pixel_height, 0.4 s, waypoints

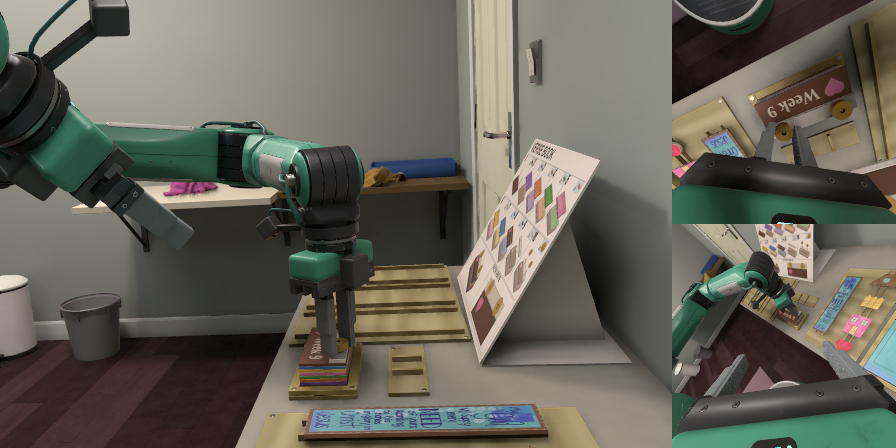R -174 71 564, 34 60 72, 63 42 -65, 110. L -16 298 793, 0 100 0, 63 0 77, 25. Camera 354, -1 18 98, 100 6 0

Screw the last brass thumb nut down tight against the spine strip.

R139197282 L337339057500536500515
